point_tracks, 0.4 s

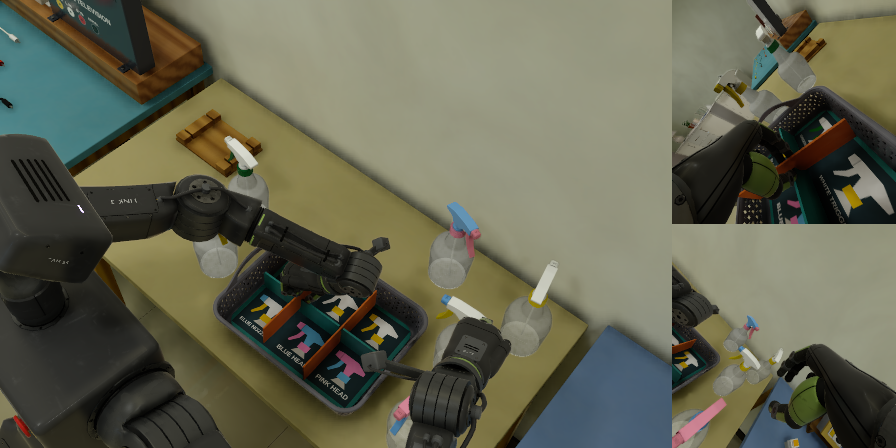R 191 195 1062, 19 41 89, 42 -85 31, 36, tips 15 21 124, 24 73 126, 6 73 125, -10 40 66, -21 39 60. L -66 136 1444, -18 61 77, 77 58 -28, 15, tips 15 -31 124, 24 -61 126, 6 -61 125, -10 -41 61, -22 -40 56. Base. Camera 1313, 2 -60 -80
0: (464.3, 334.7, 0.955)
1: (459.5, 375.4, 1.054)
2: (473.9, 340.1, 1.071)
3: (0.015, 0.021, 0.124)
4: (0.024, 0.073, 0.126)
5: (0.006, 0.073, 0.125)
6: (-0.010, 0.040, 0.066)
7: (-0.021, 0.039, 0.060)
10: (311.2, 257.2, 1.351)
11: (308.5, 297.4, 1.439)
12: (295.0, 286.5, 1.449)
13: (0.015, -0.031, 0.124)
14: (0.024, -0.061, 0.126)
15: (0.006, -0.061, 0.125)
16: (-0.010, -0.041, 0.061)
17: (-0.022, -0.040, 0.056)
base: (0.000, 0.000, 0.000)

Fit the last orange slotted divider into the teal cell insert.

0: (464.4, 334.9, 0.955)
1: (459.6, 375.4, 1.054)
2: (473.9, 340.4, 1.071)
4: (0.024, 0.073, 0.125)
10: (310.9, 250.4, 1.333)
11: (307.6, 295.3, 1.414)
12: (294.9, 284.9, 1.425)
13: (0.015, -0.032, 0.124)
16: (-0.010, -0.041, 0.064)
17: (-0.022, -0.040, 0.057)
